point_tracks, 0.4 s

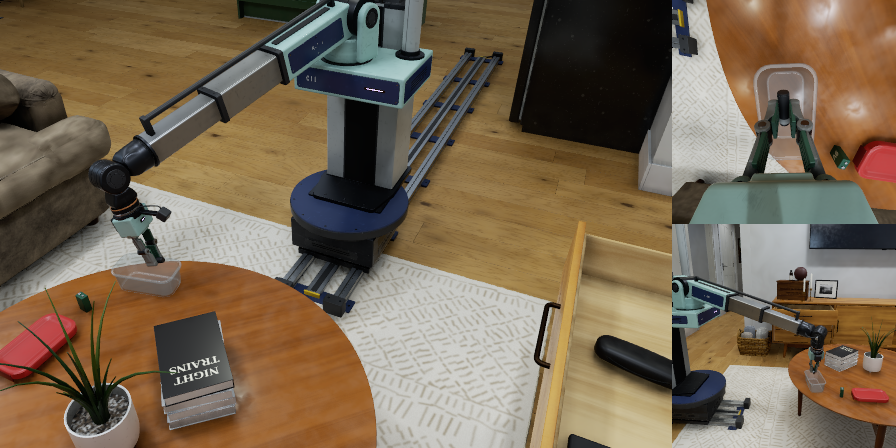R -444 81 1318, 25 82 52, -22 57 -79, 13. Camera 1333, 1 -81 -59
0: (130.2, 215.8, 1.255)
1: (155.4, 252.3, 1.331)
2: (148.9, 260.7, 1.305)

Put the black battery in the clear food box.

0: (136.6, 235.9, 1.285)
1: (159.7, 272.2, 1.356)
2: (155.9, 277.4, 1.340)
